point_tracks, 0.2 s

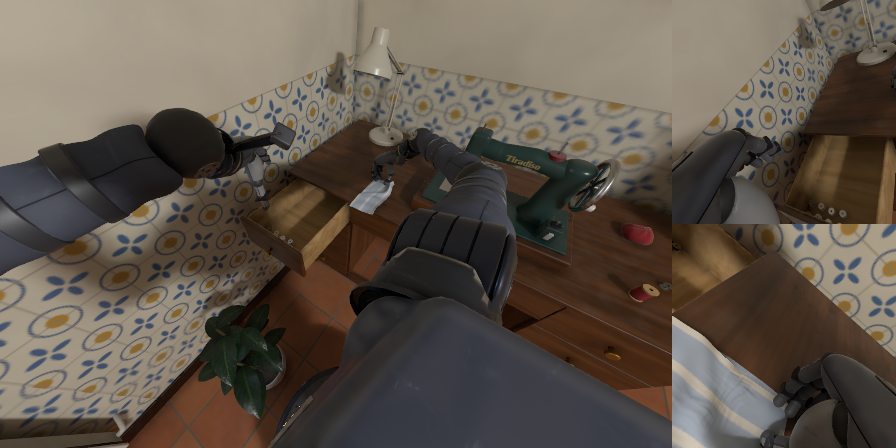R 180 -177 903, 1 65 76, -82 -43 38, 23, tips 19 27 124, 21 66 125, 4 64 125, -13 64 121, -30 72 111. L -149 -90 471, 8 47 88, 15 87 -47, 96, tips 15 12 123, 21 -106 124, 4 -106 125, -13 -107 122, -28 -104 102. Camera 1349, 0 -65 -76
0: (384.9, 151.9, 0.811)
1: (385.1, 180.5, 0.894)
2: (375.4, 176.7, 0.911)
3: (0.019, 0.027, 0.124)
4: (0.021, 0.066, 0.125)
5: (0.004, 0.064, 0.125)
6: (-0.013, 0.064, 0.121)
7: (-0.030, 0.072, 0.111)
10: (236.9, 132.8, 0.366)
11: (263.7, 202.9, 0.444)
12: (263.6, 159.5, 0.499)
13: (0.015, 0.012, 0.123)
14: (0.021, -0.106, 0.124)
15: (0.004, -0.106, 0.125)
16: (-0.013, -0.107, 0.122)
17: (-0.028, -0.104, 0.102)

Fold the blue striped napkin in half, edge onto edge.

0: (384.7, 152.1, 0.813)
1: (385.1, 180.8, 0.896)
2: (375.3, 176.9, 0.912)
7: (-0.029, 0.072, 0.111)
10: (237.0, 132.9, 0.366)
11: (263.8, 202.8, 0.444)
12: (263.7, 159.5, 0.499)
